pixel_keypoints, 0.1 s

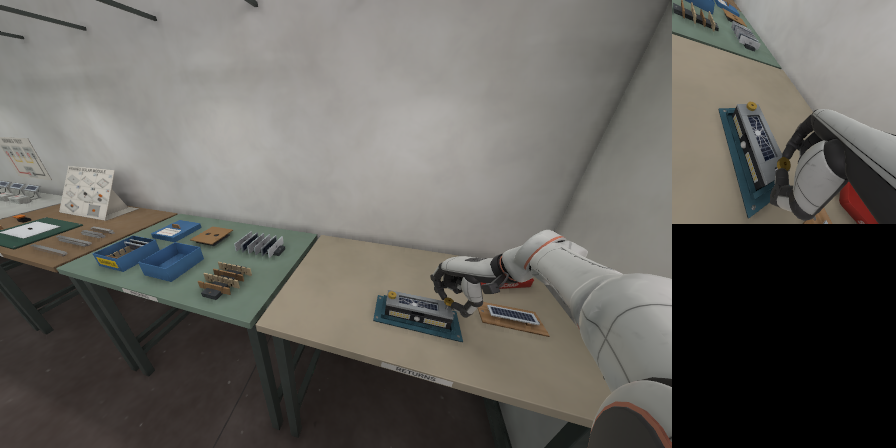R 326 230 648, -2 87 48, -38 -46 80, 9, tips 24 45 155, 25 86 156, 9 64 89, -14 61 80, -31 60 72. Base. Camera 576, 0 -89 -45

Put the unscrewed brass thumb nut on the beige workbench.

R621560535612610538607603526t501504498i501495498m500500500r500500500l501499501
